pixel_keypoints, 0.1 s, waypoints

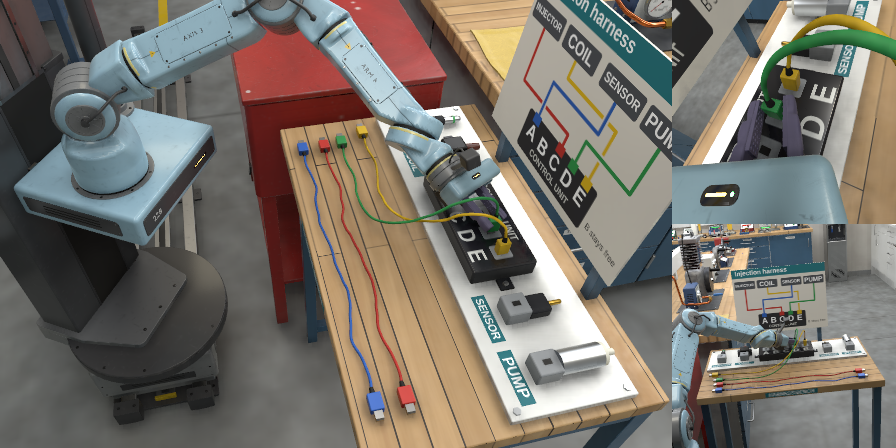R 246 -3 922, 59 78 -22, -77 46 -43, 23. Base. Camera 744, 1 -68 -73

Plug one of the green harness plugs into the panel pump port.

R605385469657466463648475473 B500500500
